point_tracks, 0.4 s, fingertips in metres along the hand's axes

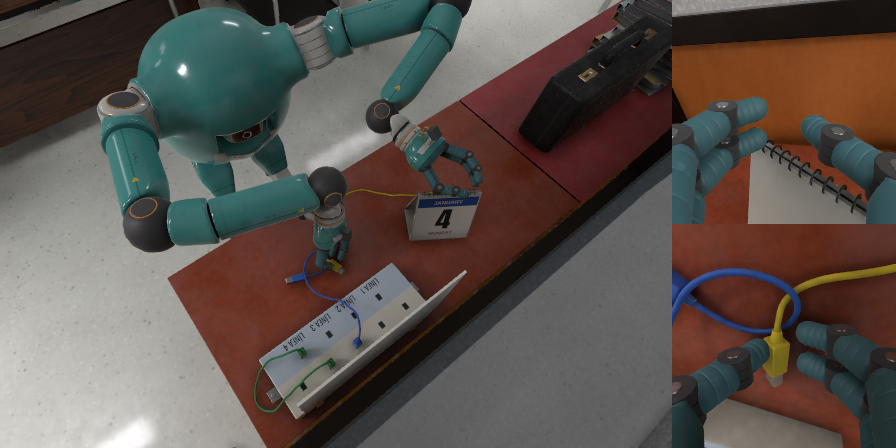R -7 78 888, 4 61 79, 51 -69 51, 17, tips 0 -18 145, 12 16 146, -12 16 147. L 273 -79 819, 74 65 -17, -67 71 -22, 22, tips 0 20 145, 12 -19 146, -12 -19 147. Base. Camera 844, 2 -46 -89
0: (329.1, 225.1, 0.793)
1: (327.5, 263.9, 0.878)
2: (335.9, 251.8, 0.897)
3 thumb: (0.000, -0.018, 0.145)
4 index: (0.012, 0.016, 0.146)
5 middle: (-0.012, 0.016, 0.147)
10: (422.1, 148.4, 0.838)
11: (461.2, 191.5, 0.814)
12: (473.3, 177.6, 0.823)
13 thumb: (0.000, 0.020, 0.145)
14 index: (0.012, -0.019, 0.146)
15 middle: (-0.012, -0.019, 0.147)
base: (0.000, 0.000, 0.000)

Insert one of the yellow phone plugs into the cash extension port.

0: (326.6, 230.2, 0.792)
1: (326.9, 266.3, 0.881)
2: (335.3, 253.8, 0.898)
3 thumb: (0.000, -0.017, 0.145)
4 index: (0.012, 0.016, 0.147)
5 middle: (-0.012, 0.016, 0.146)
10: (422.4, 148.6, 0.839)
11: (461.5, 191.7, 0.814)
12: (473.6, 177.8, 0.823)
13 thumb: (0.000, 0.021, 0.145)
15 middle: (-0.012, -0.020, 0.147)
